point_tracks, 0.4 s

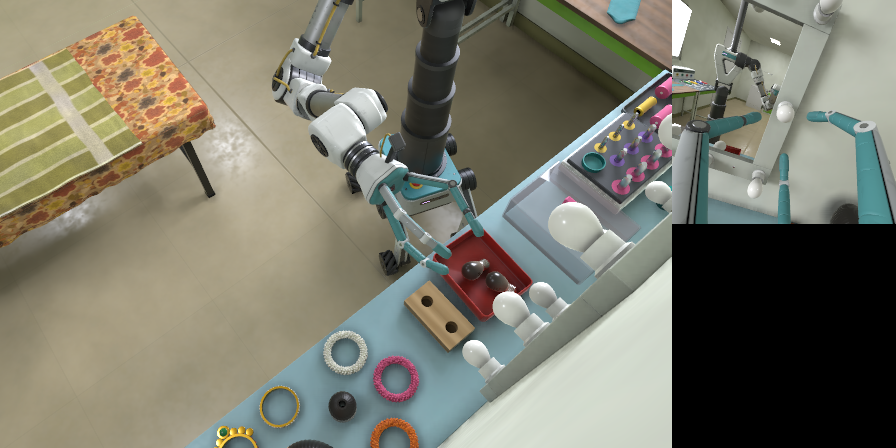R 181 40 802, 63 68 -38, -76 64 -13, 79, tips 0 -46 199, 40 23 199, -40 23 199. Base. Camera 1194, -4 -47 -88
0: (400.4, 197.4, 0.848)
1: (477.3, 228.4, 0.808)
2: (429.6, 270.2, 0.795)
3: (0.000, -0.046, 0.199)
4: (0.040, 0.023, 0.199)
5: (-0.040, 0.023, 0.199)
base: (0.000, 0.000, 0.000)

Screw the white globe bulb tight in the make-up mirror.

0: (399.2, 198.1, 0.849)
1: (476.1, 228.9, 0.809)
2: (428.0, 271.0, 0.796)
4: (0.041, 0.023, 0.199)
5: (-0.040, 0.024, 0.199)
